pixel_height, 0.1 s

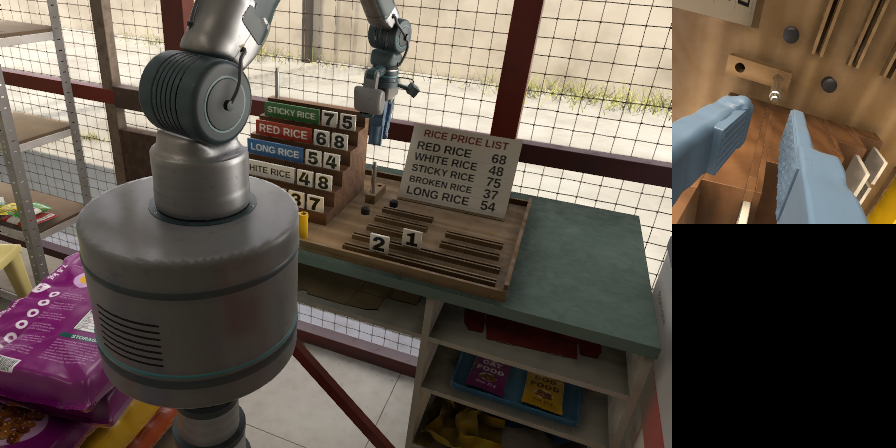R 118 412 1281, -5 100 2, -40 0 -92, 25. Base. Camera 594, 2 45 89, 100 -5 0

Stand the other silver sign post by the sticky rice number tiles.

R375147158500500499500 B500500500
